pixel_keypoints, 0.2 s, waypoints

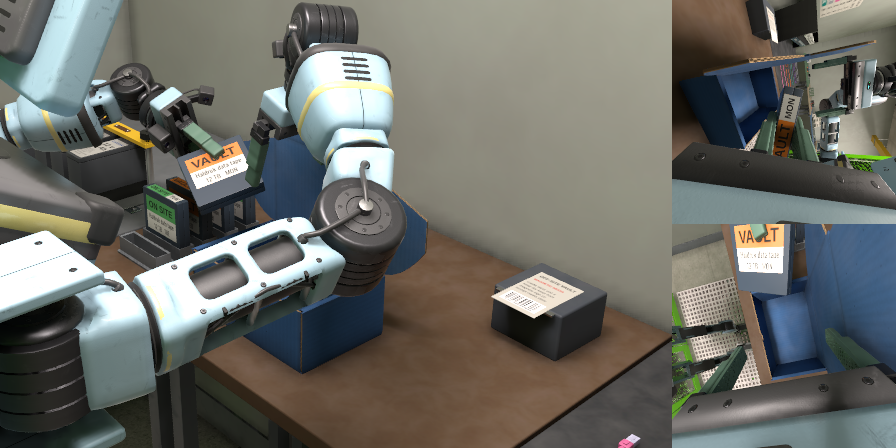R -65 -81 1286, -24 74 63, 74 -28 62, 110. L -180 -101 1422, 69 54 -48, -9 -60 -80, 21. Base. Camera 733, 2 -90 -43

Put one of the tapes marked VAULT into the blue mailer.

R471302500 L339361488391403493393417481 B500500500
